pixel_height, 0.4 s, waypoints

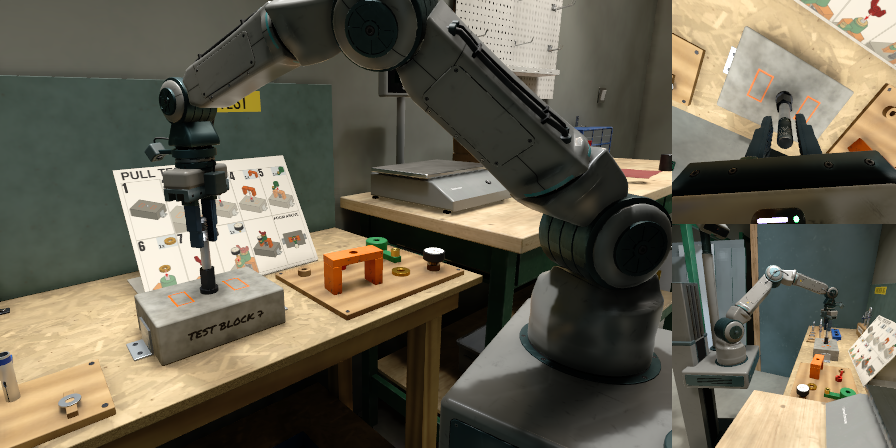R -231 197 679, 0 100 1, 32 -1 95, 28. Base. Camera 355, -1 25 97, 100 2 0

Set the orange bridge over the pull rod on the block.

R202224180500499500500
